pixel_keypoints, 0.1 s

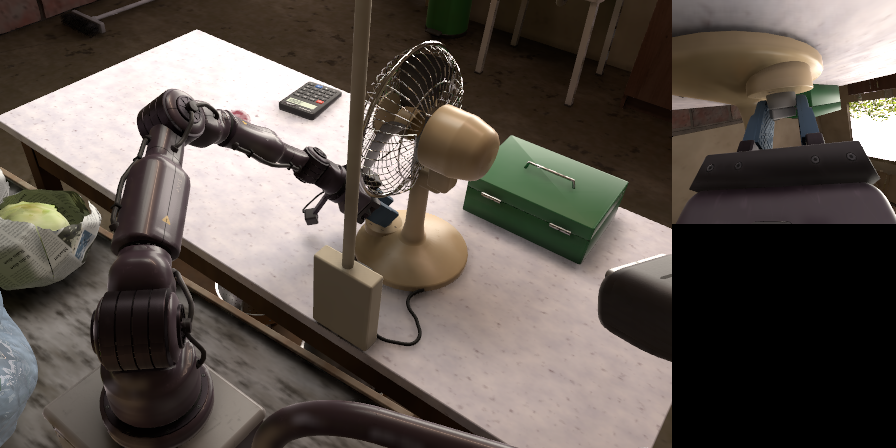R 90 -25 1197, 74 41 54, -17 -65 74, 30. Camera 833, 3 -75 -66

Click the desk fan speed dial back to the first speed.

R501435500552493497543462505
